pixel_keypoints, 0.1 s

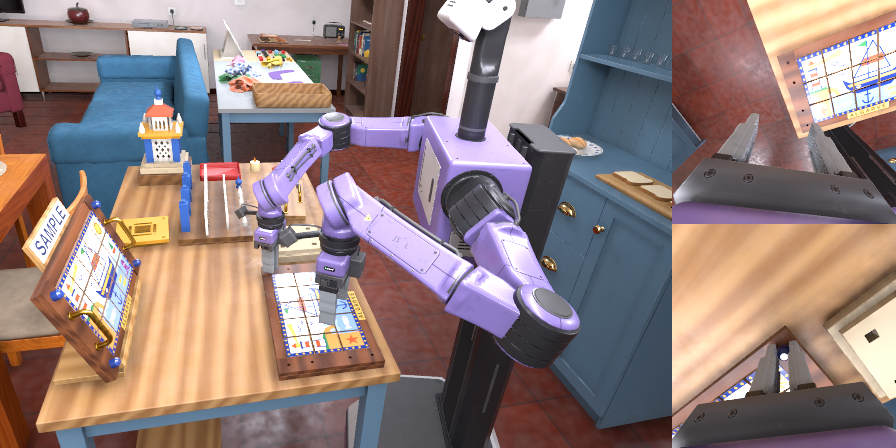R -171 108 1241, -7 88 48, 27 -44 85, 16. L -4 146 865, -7 88 47, 29 -44 85, 67. Base. Camera 733, 6 -88 -48

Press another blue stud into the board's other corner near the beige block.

R434507506432570511436564500 L501535500503599500489640500 B500500500
